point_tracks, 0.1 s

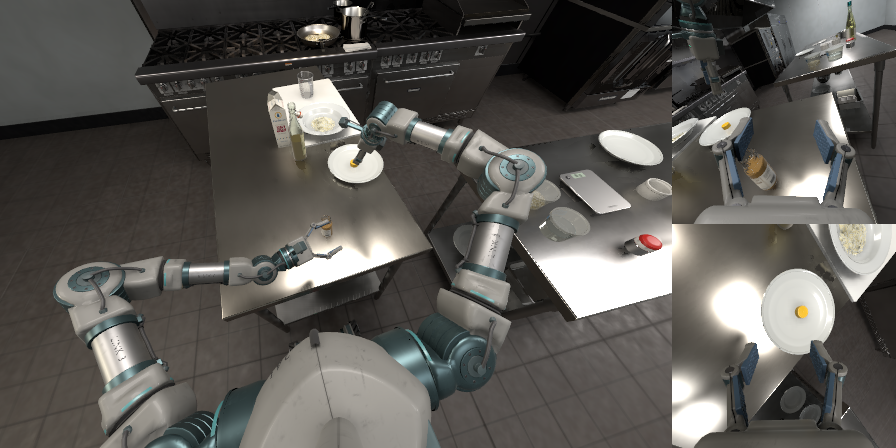R 87 -256 799, -16 7 98, 37 -92 13, 66. L -11 35 677, 84 -40 35, 46 88 -9, 77. Base. Head -18 58. Camera 750, 0 -53 -85
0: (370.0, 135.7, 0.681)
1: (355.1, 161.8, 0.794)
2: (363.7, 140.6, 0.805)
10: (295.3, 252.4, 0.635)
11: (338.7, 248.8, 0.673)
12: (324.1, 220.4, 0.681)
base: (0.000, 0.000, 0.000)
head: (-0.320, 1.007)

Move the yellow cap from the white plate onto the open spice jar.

0: (366.8, 138.0, 0.721)
1: (350.0, 158.0, 0.835)
2: (364.7, 141.3, 0.843)
10: (293.3, 261.1, 0.650)
11: (333.5, 248.0, 0.695)
12: (313.0, 226.2, 0.713)
